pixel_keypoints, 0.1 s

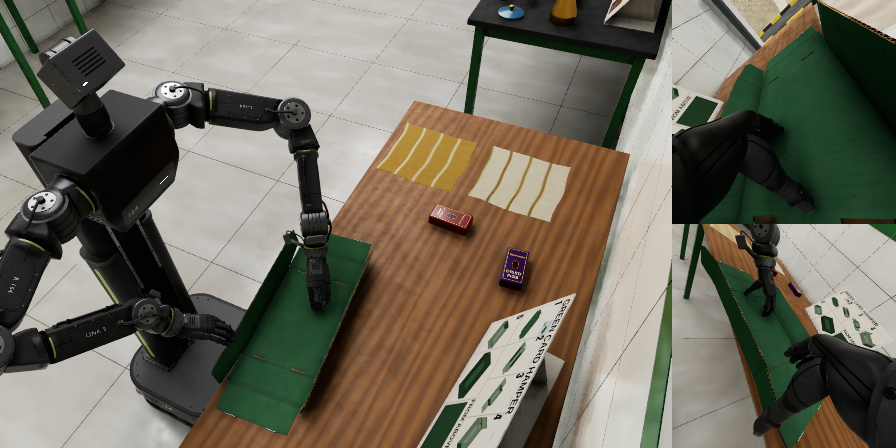R -301 273 1329, 16 64 76, 97 -24 0, 81, tips 13 -10 103, 17 89 104, 3 87 106, -11 84 104, -25 82 89. L -57 188 1518, 7 65 75, -2 -75 66, 81, tips 12 11 103, 18 -89 104, 3 -91 105, -11 -90 102, -24 -88 86. Base. Camera 2075, -7 -66 -75

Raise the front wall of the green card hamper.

R358630500t500504501i500494501m500497499r500500499l502496501 L474563501479579502478624503t500500500i500500500m500499500
